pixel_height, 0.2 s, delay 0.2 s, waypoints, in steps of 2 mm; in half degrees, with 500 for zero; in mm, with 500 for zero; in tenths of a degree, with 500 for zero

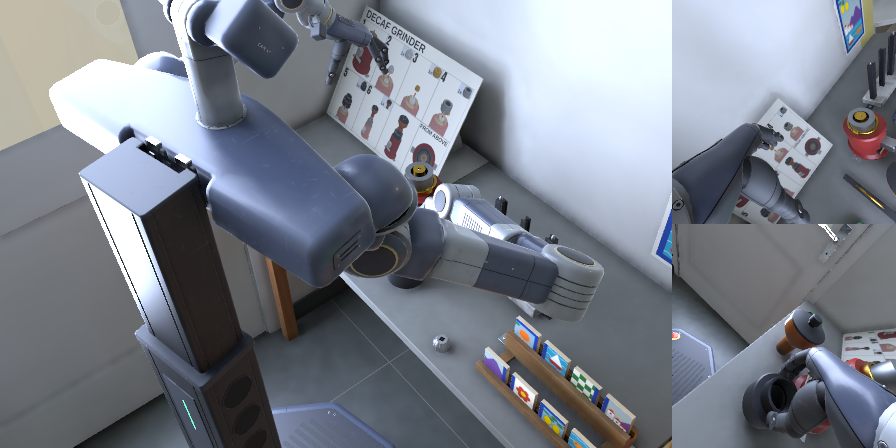R 49 1153 1012, 0 100 -1, -72 1 69, 49, tips 15 13 124, 24 76 125, 7 78 126, -10 43 56, -22 42 51. L -29 888 1280, 0 100 0, -97 0 -26, 96, tips 15 12 123, 21 -106 124, 4 -106 125, -13 -107 122, -28 -104 102. Base. Camera 1981, -6 72 69, 100 8 0

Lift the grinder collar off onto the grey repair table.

R403254413500500500505t500496500i500503500m500503500r501500501l501499501 L356073547 B500500500
